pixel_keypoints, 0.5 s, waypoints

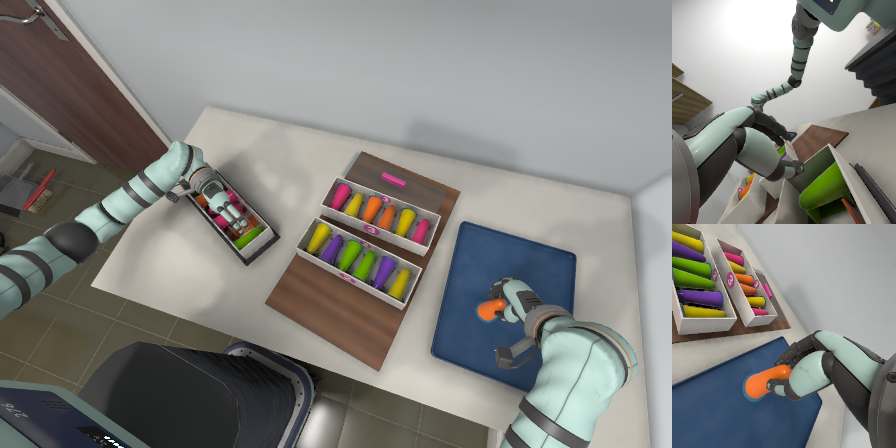R 303 151 575, 5 43 90, 2 -90 43, 17, tips 13 25 104, 18 54 106, 4 54 105. L -230 5 729, 46 74 49, -56 -19 81, 33, tips 13 -17 104, 17 -62 105, 3 -62 105. Base. Camera 760, -5 -42 -91

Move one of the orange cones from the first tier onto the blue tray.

R680605573653633565651615554t501512496i499492498m500496499 L370447515399502518406510510t500500500i500500500 B500500500
